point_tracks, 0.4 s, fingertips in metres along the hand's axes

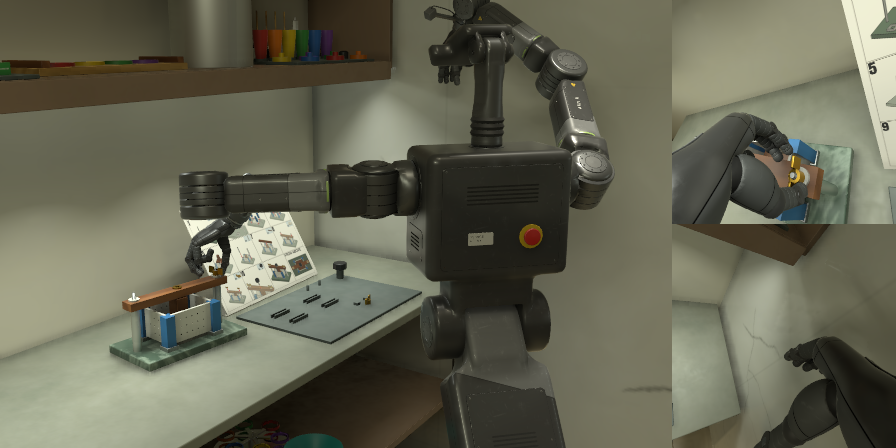R 305 -387 2020, 1 97 24, -18 -23 96, 96, tips 15 -12 123, 21 106 124, 4 106 125, -13 107 122, -28 104 102. L -301 112 1814, 0 97 24, 100 0 -4, 36, tips 21 -21 125, 24 -72 125, 6 -72 125, -10 -40 66, -21 -39 60. Base. Camera 1515, -1 -97 -24
0: (450.0, 32.7, 1.992)
1: (456.0, 79.9, 1.965)
2: (441.8, 77.8, 2.076)
3 thumb: (0.015, -0.012, 0.123)
4 index: (0.021, 0.106, 0.124)
5 middle: (0.004, 0.106, 0.125)
6 ring: (-0.013, 0.107, 0.122)
7 little: (-0.028, 0.104, 0.102)
10: (207.6, 221.0, 1.785)
11: (221.5, 269.5, 1.813)
12: (198.4, 269.3, 1.815)
13 thumb: (0.021, -0.021, 0.125)
14 index: (0.024, -0.072, 0.125)
15 middle: (0.006, -0.072, 0.125)
16 ring: (-0.010, -0.040, 0.066)
17 little: (-0.021, -0.039, 0.060)
base: (0.000, 0.000, 0.000)

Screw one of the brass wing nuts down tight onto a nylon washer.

0: (449.8, 32.7, 1.992)
1: (455.9, 79.9, 1.965)
2: (441.7, 77.8, 2.076)
10: (204.7, 221.9, 1.778)
11: (219.3, 270.6, 1.805)
12: (194.7, 270.4, 1.808)
13 thumb: (0.013, -0.018, 0.125)
